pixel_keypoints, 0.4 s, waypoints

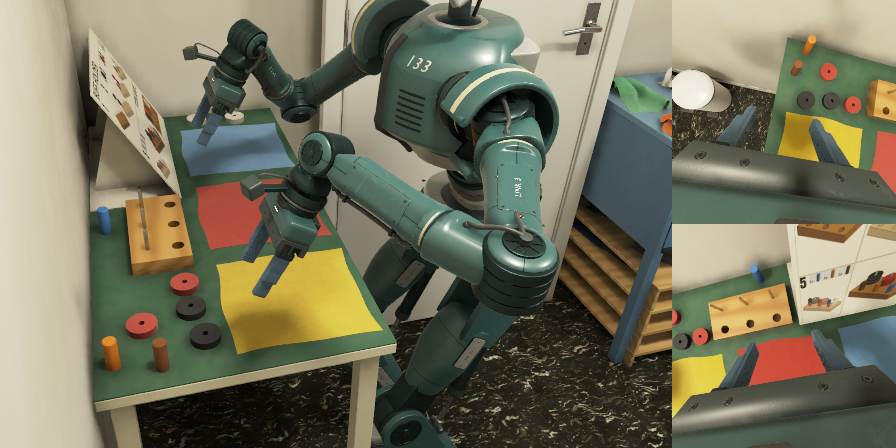R -275 -192 1384, -50 79 35, -30 -54 79, 75. L -118 69 1003, -51 79 35, -29 -54 79, 74. Base. Camera 1583, 4 -83 -55

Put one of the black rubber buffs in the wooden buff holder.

R391283500 L459472500 B510500500
